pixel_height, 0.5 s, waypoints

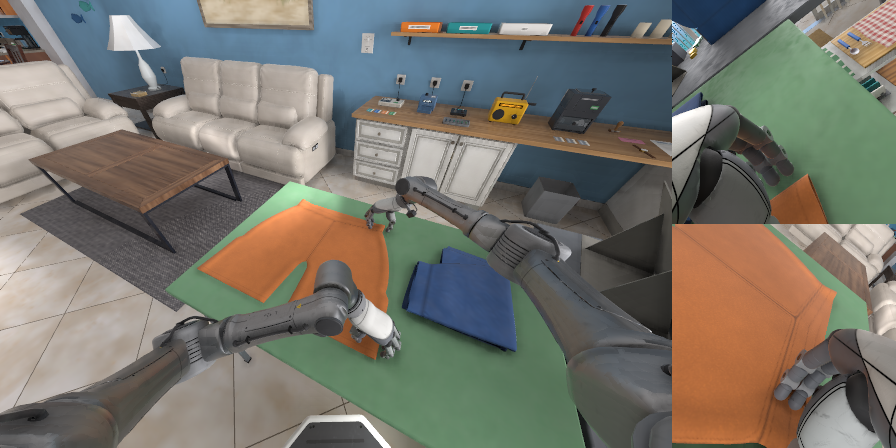R 170 618 638, -1 100 0, -91 -1 42, 51, tips 13 17 134, 25 84 135, 6 84 135, -11 85 131. L 89 617 204, 0 100 0, -93 0 36, 52, tips 13 -17 134, 25 -84 135, 6 -84 135, -11 -85 131. Base. Camera 636, 0 69 73, 100 0 0

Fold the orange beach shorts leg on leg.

R378227014500500499501t500500500i500500500m500500500r500500500 L370345014500500500499t500500500i500500501r500500500 B500500500
